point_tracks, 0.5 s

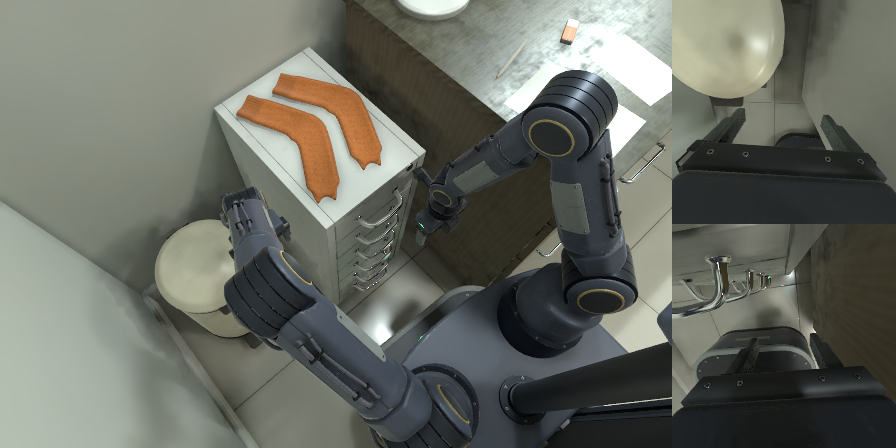R 233 15 1104, 3 42 91, 79 -56 23, 73. L -164 62 1069, 3 41 91, 79 -56 23, 110. Base. Camera 1456, -2 -41 -91
0: (441.3, 207.0, 0.995)
1: (417.6, 240.5, 1.093)
2: (446.5, 218.6, 1.115)
10: (254.6, 229.1, 0.960)
11: (287.1, 234.0, 1.084)
12: (240.6, 266.3, 1.054)
base: (0.000, 0.000, 0.000)

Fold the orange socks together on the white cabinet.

0: (445.4, 181.9, 0.897)
1: (423.9, 216.8, 0.999)
2: (445.0, 201.1, 1.014)
10: (245.2, 208.6, 0.870)
11: (272.2, 222.9, 0.988)
12: (240.2, 243.6, 0.970)
